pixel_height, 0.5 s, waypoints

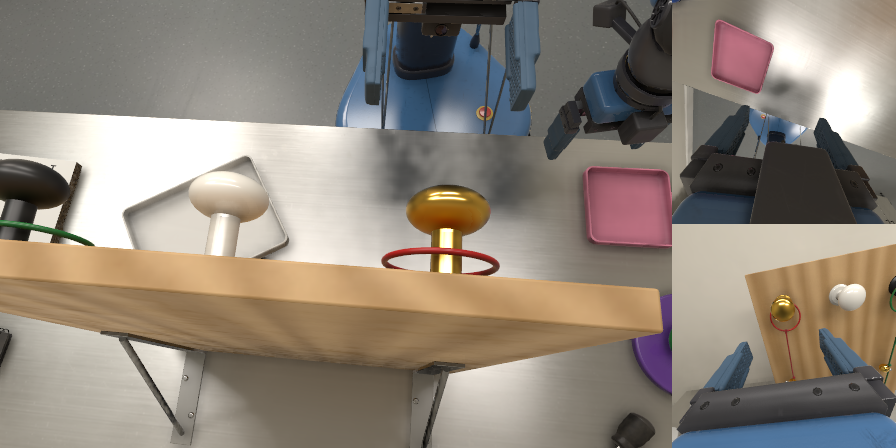R 59 316 208, -8 -1 -100, -100 -1 8, 94. L 286 588 297, 0 100 0, -99 0 -11, 94. Camera 769, -6 95 31, 100 7 0

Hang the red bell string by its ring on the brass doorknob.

done
